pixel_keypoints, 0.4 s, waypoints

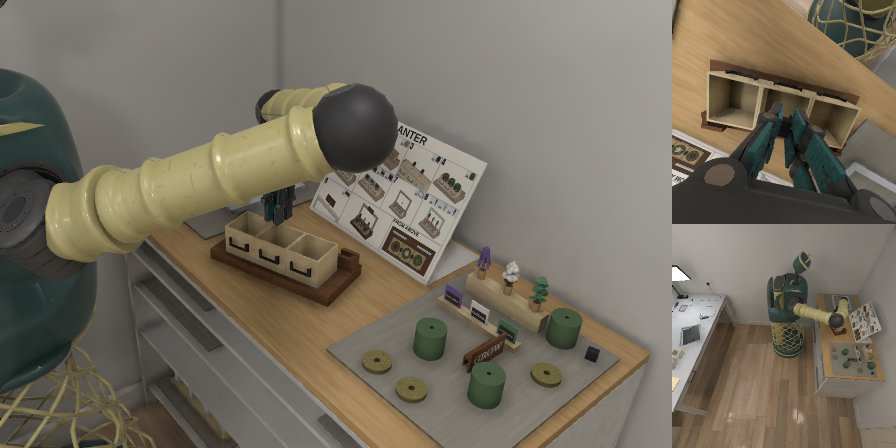R -124 -26 1470, -4 85 52, -82 -32 47, 14. Base. Camera 915, 4 -85 -53

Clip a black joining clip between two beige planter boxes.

R428414524433489525424484522 B501500500
